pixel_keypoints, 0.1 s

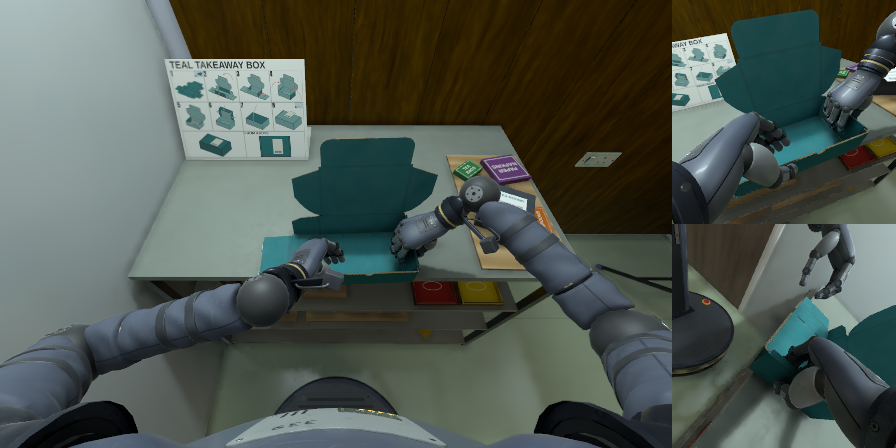R 184 82 680, 0 59 81, -99 14 -10, 11, tips 17 37 122, 22 64 125, 4 62 125, -12 59 121, -28 63 109. L 5 95 582, 50 42 76, 1 87 -49, 28, tips 15 -25 125, 21 -69 125, 4 -69 125, -13 -69 122, -27 -71 109. Base. Head 0 54. Camera 1438, 0 -59 -81

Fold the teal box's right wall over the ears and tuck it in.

R584507500576546499568548501t498528486i498478491m500490495r501495498l500500500 L469535502502583499501547504t501500499i500500500m500500500r500500500l500500500 B500500500
